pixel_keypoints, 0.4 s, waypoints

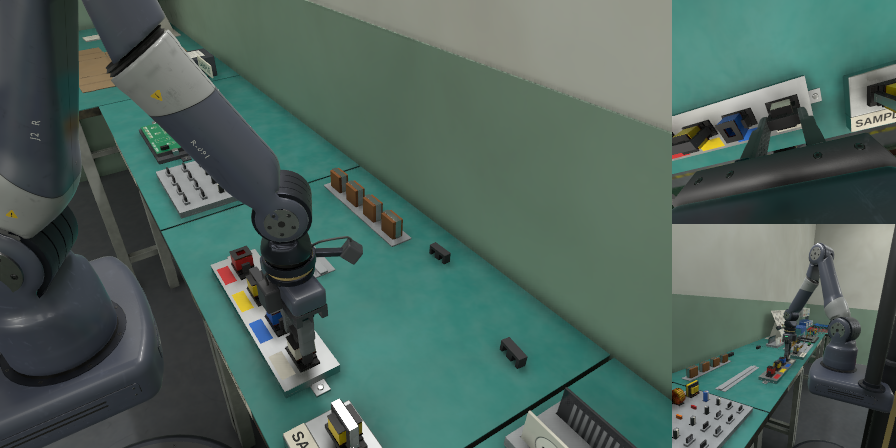R -54 161 737, 5 81 58, 50 48 -72, 41. Base. Camera 618, -5 -82 -58

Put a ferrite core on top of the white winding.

R454573503455650498471683508 B500500500
